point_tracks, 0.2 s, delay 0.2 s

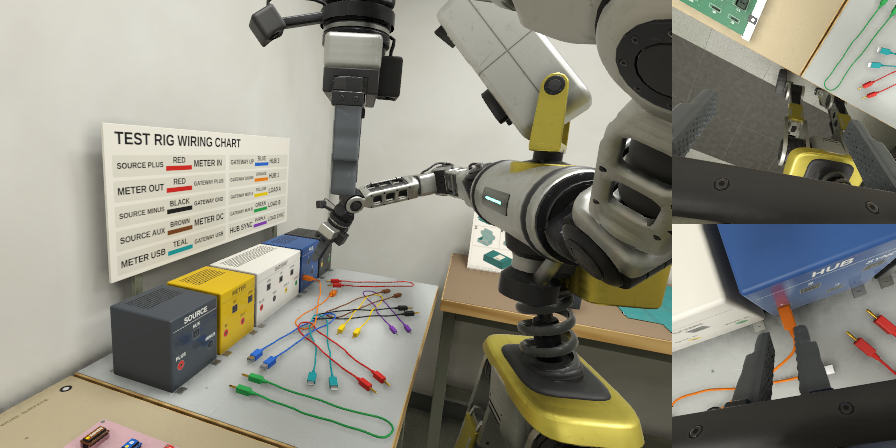R -55 97 1166, -48 79 38, 45 -15 88, 19. L 10 -49 392, -7 98 20, 7 -20 98, 110. Base. Camera 453, 6 -98 -20
0: (335.9, 223.7, 1.120)
1: (313.4, 256.5, 1.149)
2: (319.7, 253.6, 1.183)
10: (354.3, 48.4, 0.368)
11: (347.6, 170.9, 0.455)
12: (342.2, 180.7, 0.328)
base: (0.000, 0.000, 0.000)

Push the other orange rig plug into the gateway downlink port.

0: (333.6, 226.9, 1.077)
1: (314.8, 258.0, 1.134)
2: (325.9, 256.6, 1.156)
10: (353.6, 48.5, 0.368)
11: (347.1, 171.0, 0.455)
12: (341.5, 180.8, 0.328)
base: (0.000, 0.000, 0.001)
